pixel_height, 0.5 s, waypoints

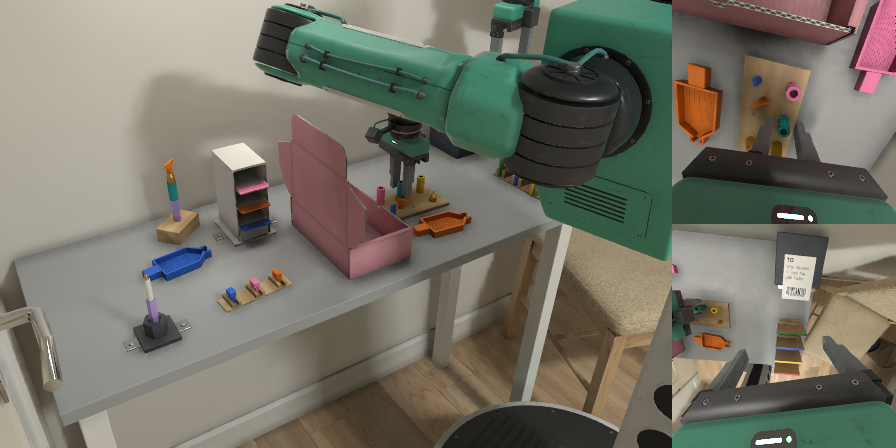R 370 402 1299, 0 100 0, 68 0 73, 110. L 139 629 1156, 0 100 0, -53 0 85, 30. Base. Camera 667, 0 53 85, 100 0 0

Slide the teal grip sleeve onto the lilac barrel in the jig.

R508059265500500500500 L400184038500500500470 B500500500
